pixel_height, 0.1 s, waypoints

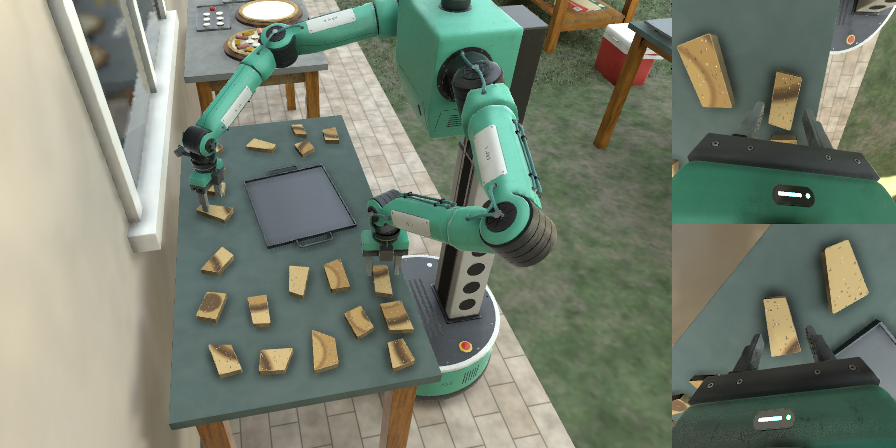R -376 989 1195, -1 100 0, 34 0 94, 63. L 111 987 910, 0 100 0, 100 0 4, 58. Base. Camera 1039, -1 67 74, 100 1 0

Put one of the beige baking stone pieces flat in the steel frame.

R212204038500499500500 L382271042501499500500 B500501500
